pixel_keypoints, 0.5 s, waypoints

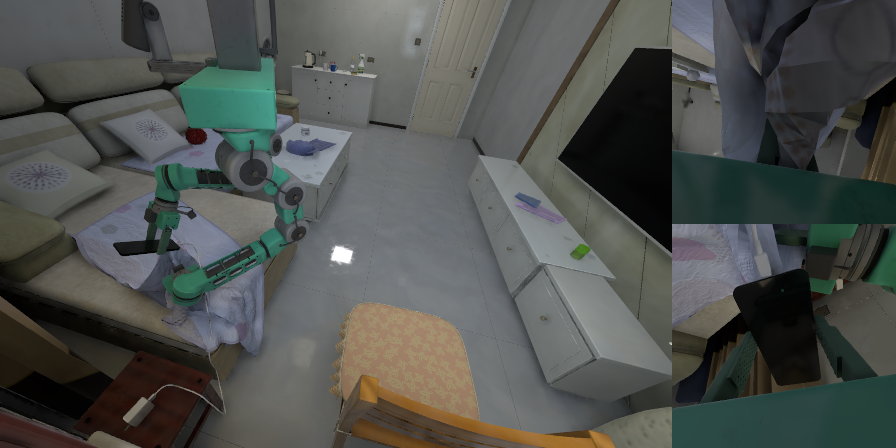R -600 73 799, -39 90 22, 77 45 -45, 74. L -606 179 930, -62 -10 78, -75 36 -55, 8. Base. Camera 1334, 9 -78 -63

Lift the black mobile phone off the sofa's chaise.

R328480497314521495325540500 L352583519345572521350569514 B500500500
